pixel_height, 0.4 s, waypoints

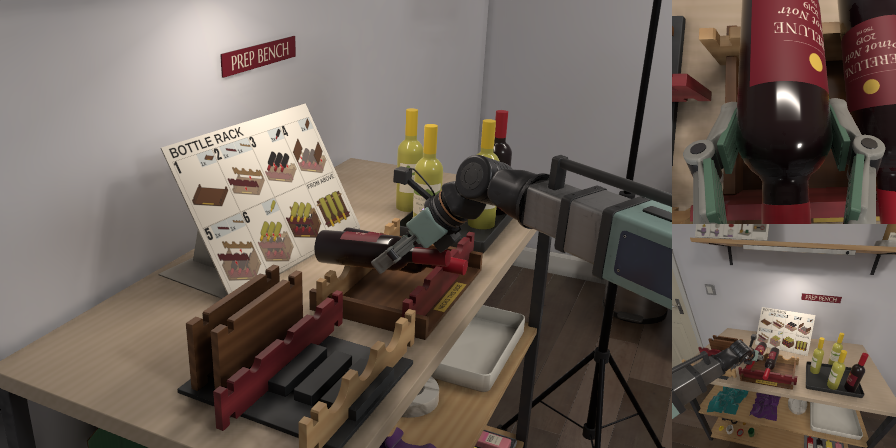R 91 537 1161, -61 72 33, 48 0 88, 59. Camera 642, 0 38 93, 100 0 0

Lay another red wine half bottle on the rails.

R390261095501498500490
